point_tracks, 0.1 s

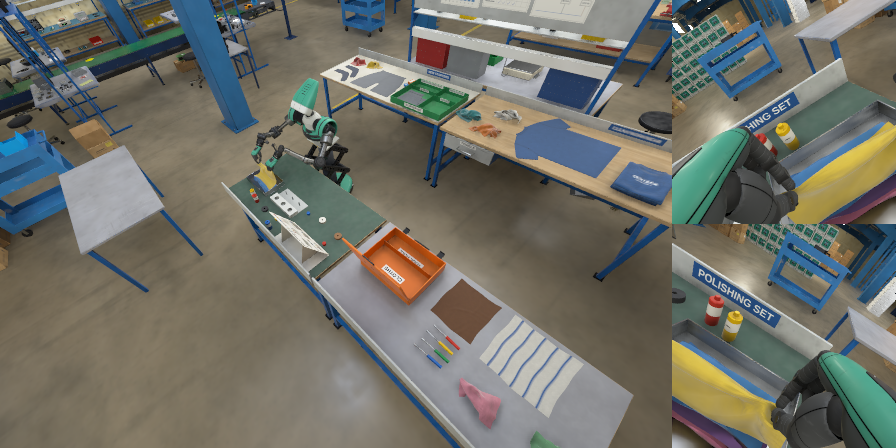R -681 -546 2480, 13 79 60, -71 50 -50, 0, tips 16 42 122, 16 57 124, 7 45 62, -10 43 56, -22 41 51. L -555 -455 2368, -11 59 80, 79 -43 43, 0, tips 14 -35 124, 17 -49 124, 6 -45 62, -10 -43 56, -22 -42 51. Base. Camera 1656, -12 -62 -78
0: (254.1, 148.5, 2.407)
1: (259.1, 160.9, 2.485)
2: (257.2, 161.8, 2.475)
3: (0.016, 0.042, 0.122)
4: (0.016, 0.057, 0.124)
5: (0.007, 0.045, 0.062)
6: (-0.010, 0.043, 0.056)
7: (-0.022, 0.041, 0.051)
10: (268.3, 158.2, 2.272)
11: (270.5, 168.8, 2.373)
12: (268.4, 169.6, 2.364)
13: (0.014, -0.035, 0.124)
14: (0.017, -0.049, 0.124)
15: (0.006, -0.045, 0.062)
16: (-0.010, -0.043, 0.056)
17: (-0.022, -0.042, 0.051)
base: (0.000, 0.000, 0.000)

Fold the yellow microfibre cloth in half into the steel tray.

0: (255.3, 148.7, 2.416)
1: (260.5, 160.9, 2.495)
2: (258.6, 161.9, 2.485)
3: (0.017, 0.055, 0.117)
4: (0.019, 0.043, 0.118)
5: (0.007, 0.045, 0.063)
7: (-0.021, 0.041, 0.051)
10: (269.6, 158.5, 2.282)
11: (271.9, 168.9, 2.383)
12: (269.8, 169.8, 2.375)
13: (0.017, -0.055, 0.117)
14: (0.020, -0.033, 0.116)
15: (0.006, -0.045, 0.063)
16: (-0.010, -0.042, 0.056)
17: (-0.021, -0.042, 0.051)
